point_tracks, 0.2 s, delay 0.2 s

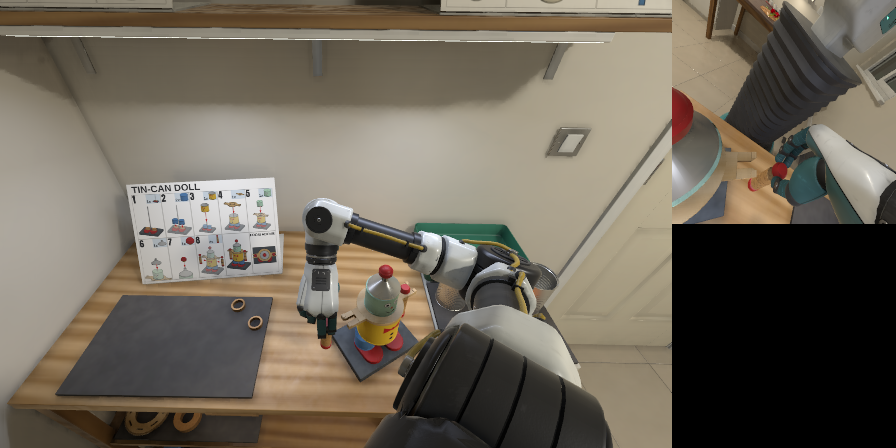R -19 203 619, -3 76 65, -2 65 -76, 18, tips 15 30 124, 23 63 126, 7 64 125, -10 42 56, -22 42 51. Base. Head -51 39. Camera 1510, 1 -77 -64
0: (326.8, 285.0, 0.541)
1: (326.3, 312.7, 0.634)
2: (325.4, 329.4, 0.605)
3: (0.015, 0.030, 0.124)
4: (0.023, 0.063, 0.126)
5: (0.007, 0.064, 0.125)
6: (-0.010, 0.042, 0.056)
7: (-0.022, 0.042, 0.051)
base: (0.000, 0.000, 0.000)
head: (-0.890, 0.682)

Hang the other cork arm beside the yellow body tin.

0: (334.8, 278.5, 0.545)
1: (334.3, 315.2, 0.624)
2: (334.4, 324.8, 0.604)
3: (0.015, 0.039, 0.122)
4: (0.023, 0.059, 0.124)
5: (0.007, 0.060, 0.124)
7: (-0.021, 0.041, 0.051)
